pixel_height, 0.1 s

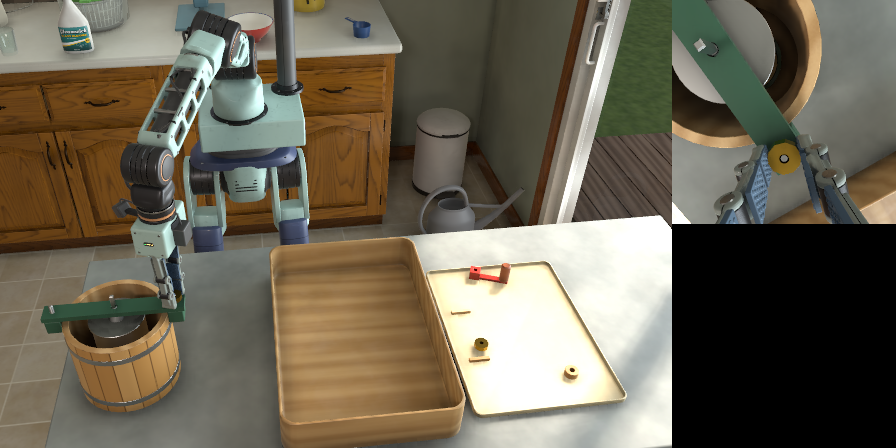R -304 875 929, 0 100 0, 19 0 98, 27. Base. Camera 1092, 0 61 79, 100 0 0

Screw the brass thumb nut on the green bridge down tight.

R172290218500554500492 B500500500
